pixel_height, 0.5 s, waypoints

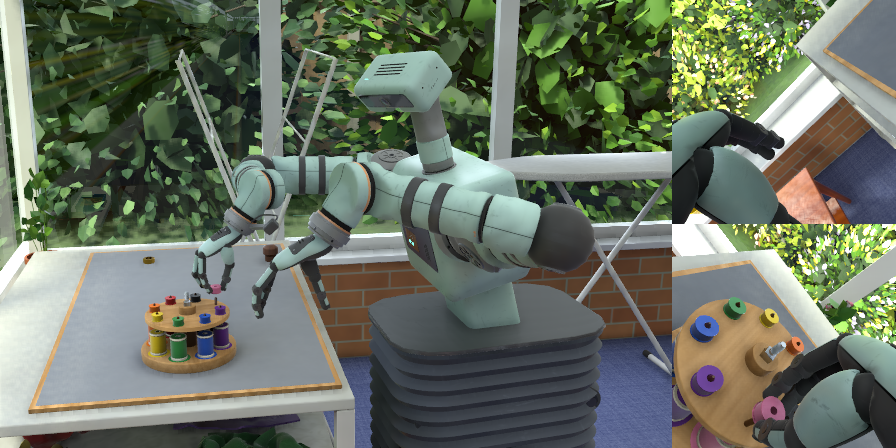R -228 502 1451, 0 100 0, -95 0 -31, 13, tips 13 26 105, 21 52 106, 5 51 105. L -65 422 1127, 0 100 0, 97 0 23, 81, tips 13 10 103, 18 -89 104, 3 -90 105. Base. Camera 634, 0 25 97, 100 0 0

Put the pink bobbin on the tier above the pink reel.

R214285130499500500488t502513496i498491497m500496498 L291305212501500500500 B500499499
